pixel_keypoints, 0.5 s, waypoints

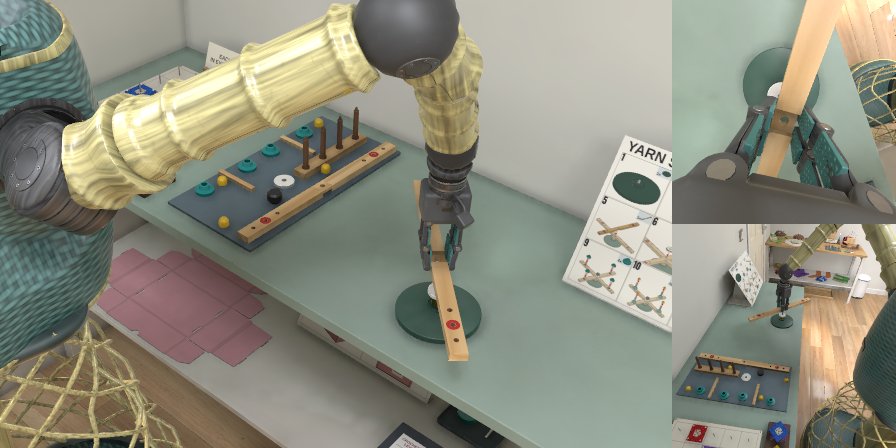R 181 53 1561, -3 80 60, -100 1 -6, 30. Base. Camera 1109, 2 -80 -60

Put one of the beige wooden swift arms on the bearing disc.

R613475498612557498601557499 B500500500
